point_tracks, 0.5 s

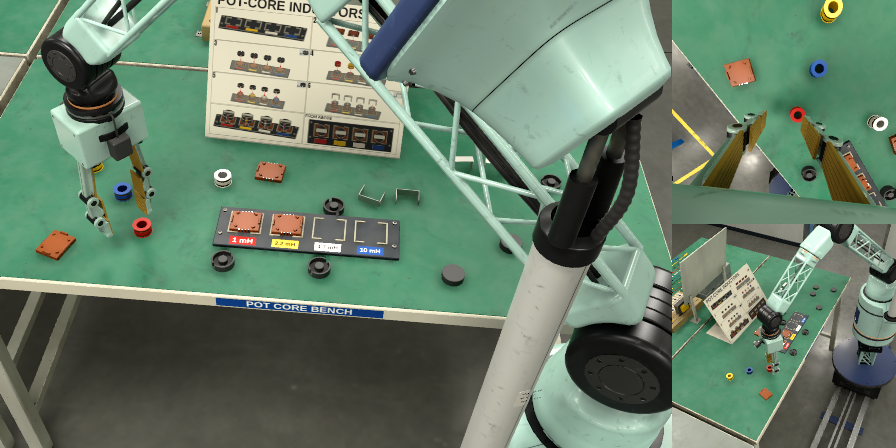R -382 -22 1351, -2 69 73, 71 -50 49, 70. Base. Camera 1065, 5 -68 -73
0: (109.6, 161.2, 1.263)
1: (100.8, 223.5, 1.328)
2: (143.4, 198.9, 1.373)
base: (0.000, 0.000, 0.000)

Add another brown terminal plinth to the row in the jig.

0: (45.1, 170.1, 1.258)
1: (43.4, 235.5, 1.317)
2: (78.1, 203.8, 1.373)
